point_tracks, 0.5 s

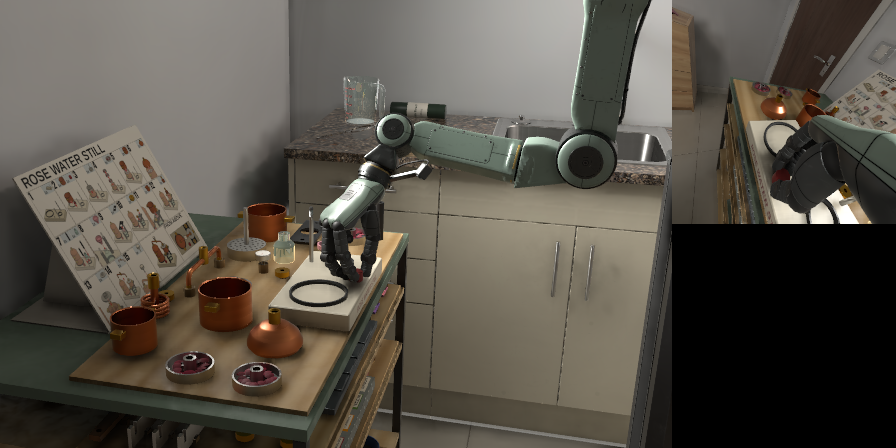R 35 85 1492, 9 97 21, -86 18 -49, 14, tips 19 35 149, 31 66 149, 8 71 149, -14 51 68. Base. Camera 1504, 1 -94 -33
0: (348.9, 204.9, 1.467)
1: (362.2, 267.5, 1.500)
2: (346.4, 271.4, 1.484)
3: (0.019, 0.035, 0.149)
4: (0.031, 0.066, 0.149)
5: (0.008, 0.071, 0.149)
6: (-0.014, 0.051, 0.068)
base: (0.000, 0.000, 0.000)

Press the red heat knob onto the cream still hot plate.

0: (348.3, 213.0, 1.471)
1: (358.7, 275.9, 1.501)
2: (349.2, 278.3, 1.491)
3: (0.024, 0.076, 0.132)
4: (0.027, 0.049, 0.141)
5: (0.007, 0.053, 0.140)
